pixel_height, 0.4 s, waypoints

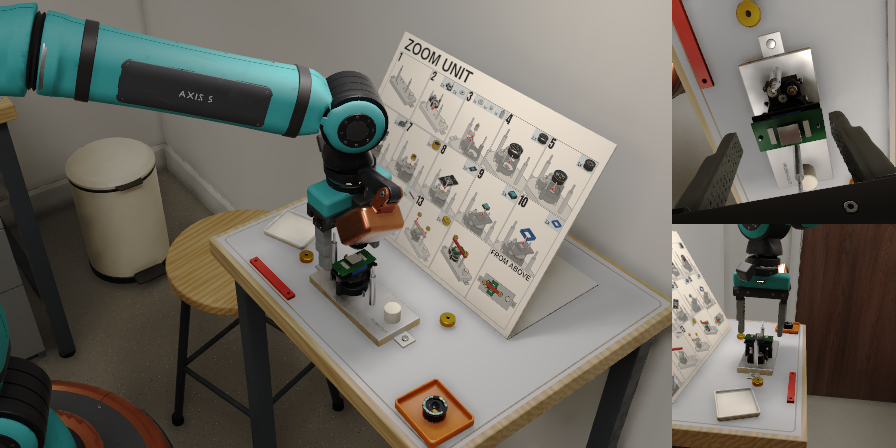R 14 730 868, 0 100 0, 81 0 58, 74. Camera 814, 0 62 79, 100 1 0

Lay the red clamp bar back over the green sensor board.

R291227106500500500500
